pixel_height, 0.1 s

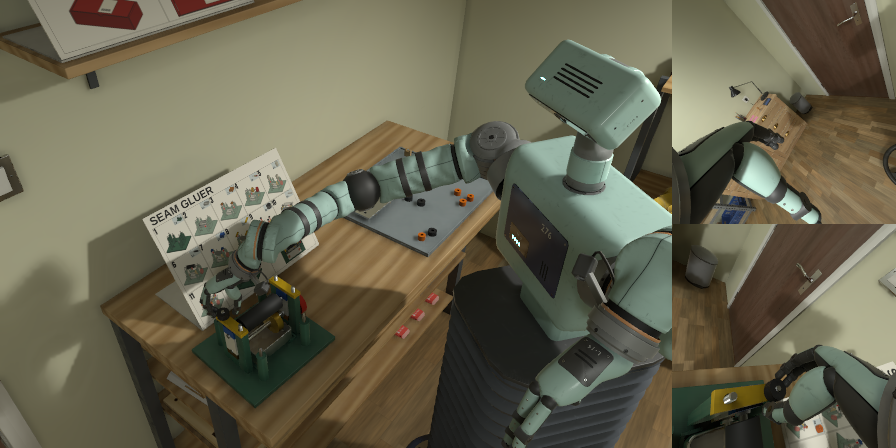R -236 834 786, 0 100 -1, -100 0 -1, 31, tips 12 18 105, 20 61 105, 5 60 105. L 221 516 328, 0 100 0, 84 0 55, 81, tips 13 10 103, 18 -89 104, 3 -90 105. Base. Camera 992, 0 61 79, 100 0 0

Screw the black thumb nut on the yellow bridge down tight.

R223310158500500500497t500503500i500497500m500498500 L544421475 B500500500
